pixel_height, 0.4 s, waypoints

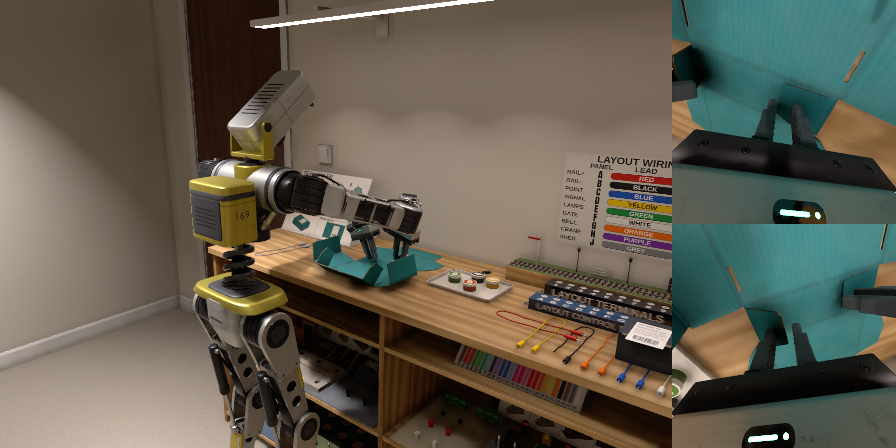R 222 588 1738, -10 97 22, -68 -23 70, 24. L 130 621 1832, 30 94 -17, -66 33 67, 21. Base. Camera 647, 0 26 97, 100 1 0

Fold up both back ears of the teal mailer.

R394262026508500507497 L371255024501500501500 B500500500
